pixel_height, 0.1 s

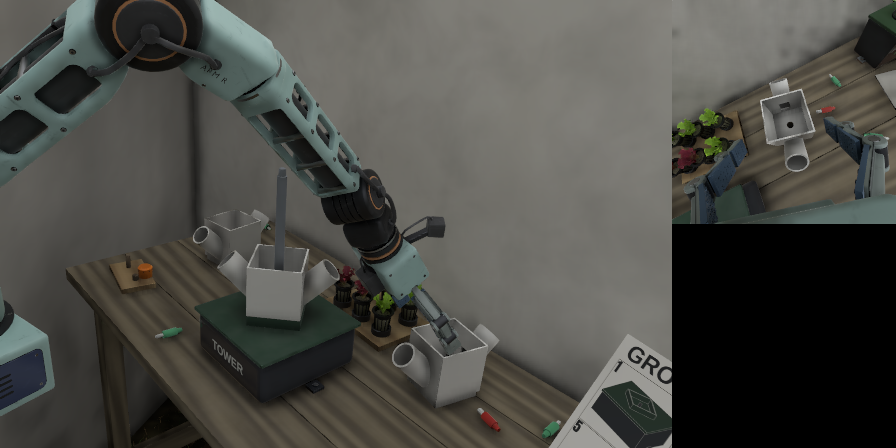R 179 516 820, 49 83 27, 46 2 -89, 126. Base. Camera 653, 3 40 92, 100 -7 0

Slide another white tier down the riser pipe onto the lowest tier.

R427325131500500499500 B500500500
